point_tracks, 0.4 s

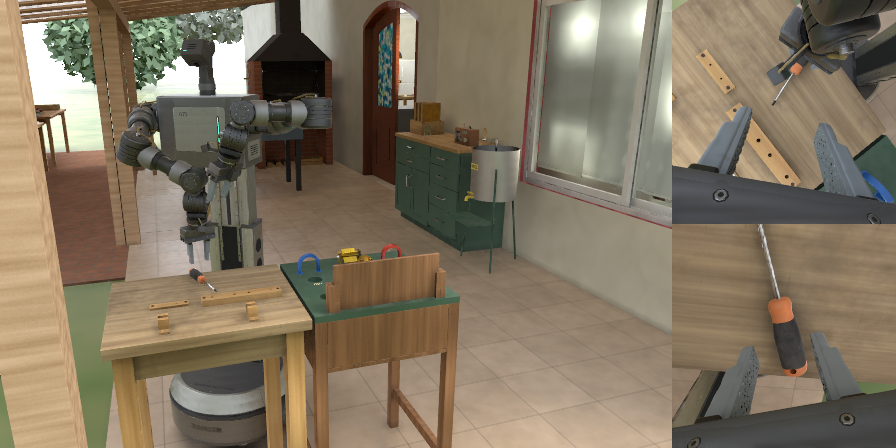R -483 121 1977, -3 95 32, -80 17 -58, 46. L -381 -92 1803, -35 82 45, 52 -23 82, 56. Base. Camera 747, -1 -96 -28
0: (196.4, 225.2, 1.939)
1: (206.9, 255.4, 1.997)
2: (189.3, 259.4, 1.958)
10: (226.1, 161.8, 1.749)
11: (224.5, 192.1, 1.834)
12: (208.1, 196.5, 1.772)
base: (0.000, 0.000, 0.000)

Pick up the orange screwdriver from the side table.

0: (196.5, 225.2, 1.939)
1: (207.0, 255.4, 1.997)
2: (189.4, 259.3, 1.958)
10: (224.1, 161.1, 1.747)
11: (221.9, 191.2, 1.833)
12: (206.0, 195.9, 1.770)
